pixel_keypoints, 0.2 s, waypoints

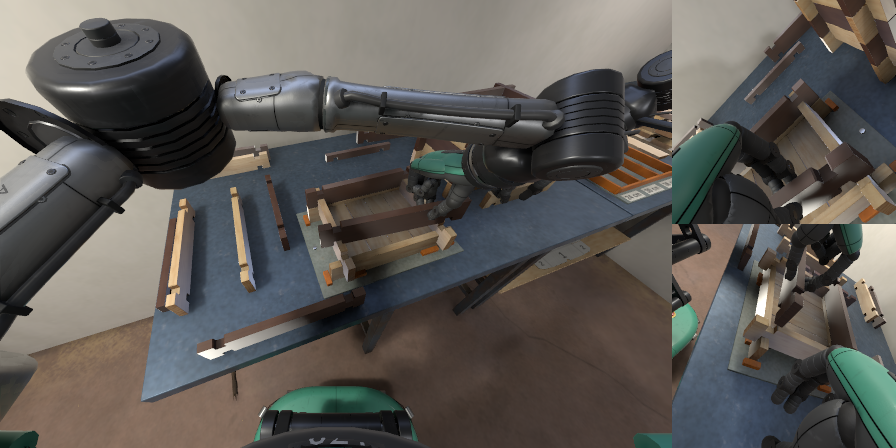R 355 -58 451, -1 65 76, -100 1 -2, 28, tips 15 25 124, 23 68 125, 6 68 126, -10 40 66, -21 39 60. L 162 -28 394, -8 65 76, 24 75 -62, 9, tips 15 -34 124, 23 -58 125, 6 -58 125, -10 -42 57, -21 -38 53. Base. Head 0 41. Camera 420, 0 -65 -76

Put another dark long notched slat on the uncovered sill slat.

R722370502688455500667456500t500500500i500499500m500500500r499500500l500501499 L630389528599484529592473514t503479492i498511495m499510496r500500499l501500500 B500500500 E499500
